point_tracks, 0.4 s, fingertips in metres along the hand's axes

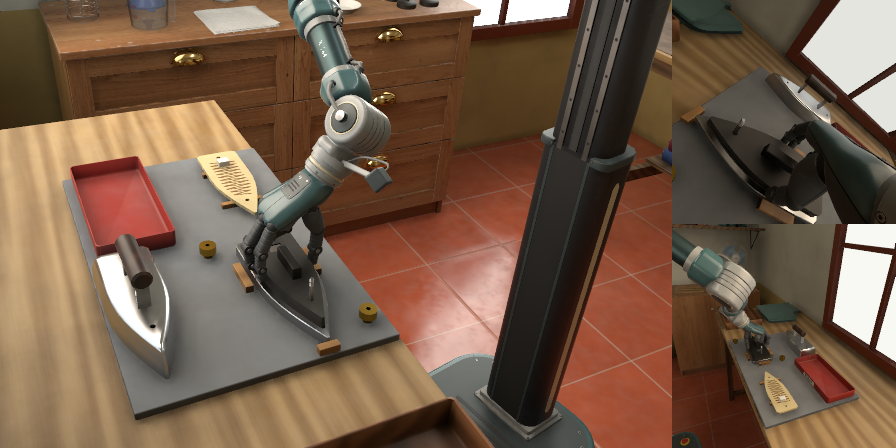R -70 56 1026, -7 83 55, -90 19 -40, 65, tips 15 9 125, 24 88 125, 6 89 125, -10 42 57, -22 42 51. Base. Camera 669, 5 -83 -55
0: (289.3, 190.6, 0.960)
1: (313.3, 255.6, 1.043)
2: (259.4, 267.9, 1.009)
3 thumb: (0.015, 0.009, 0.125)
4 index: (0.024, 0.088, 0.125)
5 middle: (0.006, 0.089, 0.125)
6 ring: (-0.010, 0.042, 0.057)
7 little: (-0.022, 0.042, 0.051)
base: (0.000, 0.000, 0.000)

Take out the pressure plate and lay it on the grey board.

0: (289.9, 173.3, 0.946)
1: (309.1, 241.9, 1.025)
2: (263.8, 251.6, 0.997)
3 thumb: (0.020, 0.061, 0.108)
4 index: (0.022, 0.059, 0.121)
5 middle: (0.005, 0.060, 0.118)
6 ring: (-0.011, 0.042, 0.056)
7 little: (-0.021, 0.042, 0.051)
base: (0.000, 0.000, -0.001)
